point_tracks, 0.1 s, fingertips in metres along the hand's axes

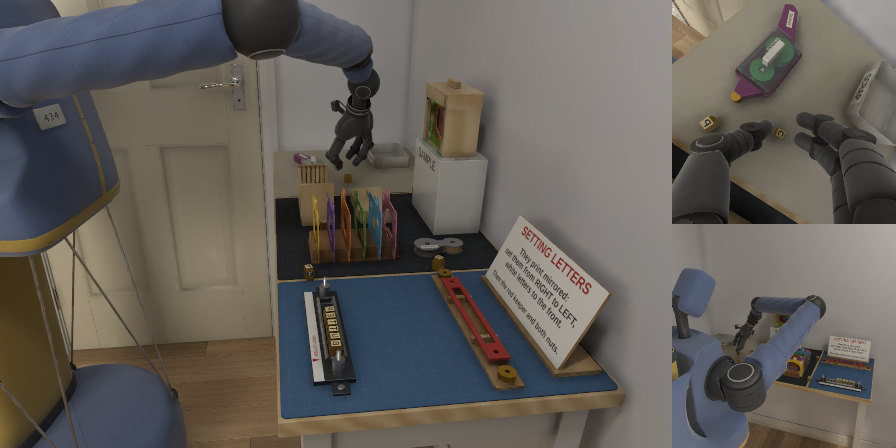R 29 -177 1401, -14 59 79, 76 -44 47, 29, tips 0 -26 177, 15 25 178, -15 25 178. Base. Camera 481, 0 -91 -41
0: (352.5, 127.0, 1.305)
1: (338.6, 162.6, 1.389)
2: (351.9, 155.8, 1.412)
3 thumb: (0.000, -0.026, 0.177)
4 index: (0.015, 0.025, 0.178)
5 middle: (-0.015, 0.025, 0.178)
base: (0.000, 0.000, 0.000)

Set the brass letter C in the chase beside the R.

0: (352.4, 129.6, 1.308)
1: (338.5, 165.0, 1.392)
2: (351.8, 158.2, 1.415)
